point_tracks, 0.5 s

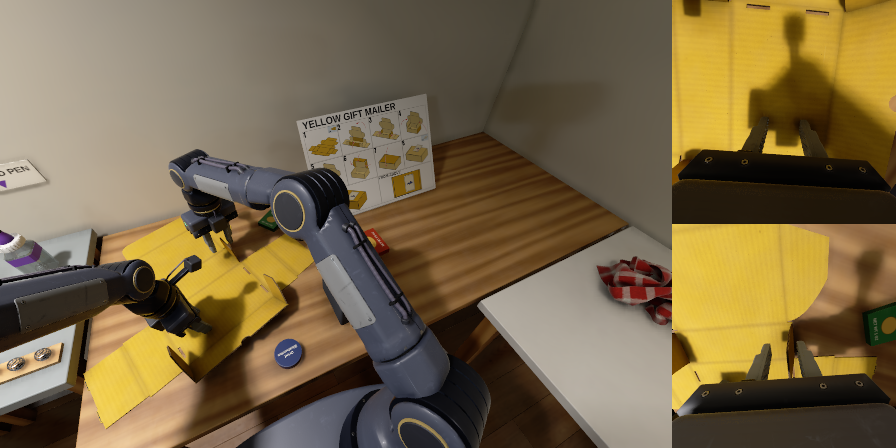R -299 49 744, -3 71 70, 69 -49 53, 36. L -307 215 644, 16 54 82, 71 51 -48, 44. Base. Camera 634, 0 -68 -73
0: (206.7, 207.1, 0.659)
1: (209.8, 247.7, 0.729)
2: (229.4, 236.3, 0.758)
10: (163.5, 301.9, 0.545)
11: (205.5, 328.7, 0.629)
12: (191.5, 309.5, 0.659)
base: (0.000, 0.000, 0.000)

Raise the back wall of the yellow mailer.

0: (207.3, 203.9, 0.662)
1: (218.8, 239.9, 0.744)
2: (225.9, 235.5, 0.754)
10: (166.7, 305.9, 0.553)
11: (207.5, 332.2, 0.636)
12: (193.8, 313.0, 0.667)
